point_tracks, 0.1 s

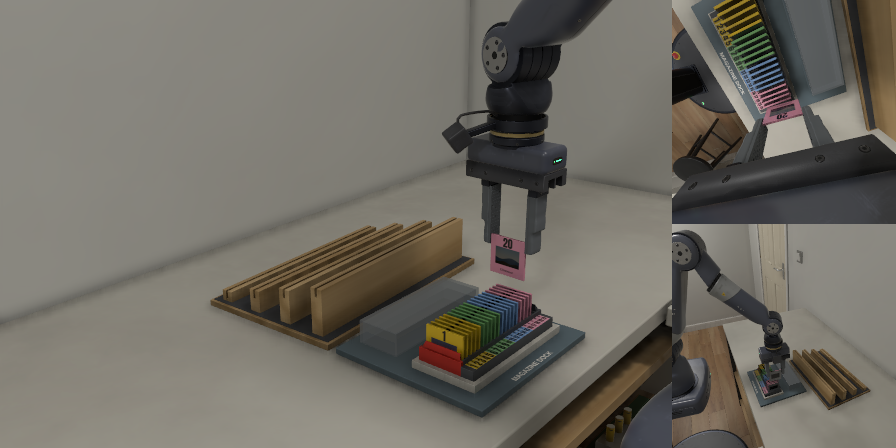R 216 17 931, 3 94 33, -67 -22 71, 49. Base. Camera 458, -3 -94 -33
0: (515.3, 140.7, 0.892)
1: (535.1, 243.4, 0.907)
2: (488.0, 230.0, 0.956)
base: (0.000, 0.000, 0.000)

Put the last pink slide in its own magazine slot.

0: (525.8, 146.1, 0.892)
1: (544.7, 247.7, 0.910)
2: (498.4, 236.0, 0.953)
